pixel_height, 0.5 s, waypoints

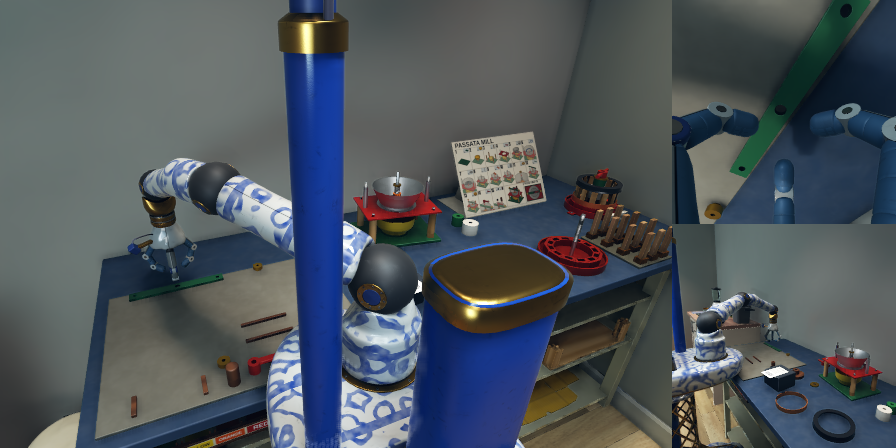R -433 628 914, -1 100 -1, -42 0 91, 47, tips 0 -31 132, 27 16 132, -27 16 132. Base. Camera 686, 0 47 88, 100 0 0

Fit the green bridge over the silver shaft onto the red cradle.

R177285008501502499501t500500500i500500500m500500500 B500500500
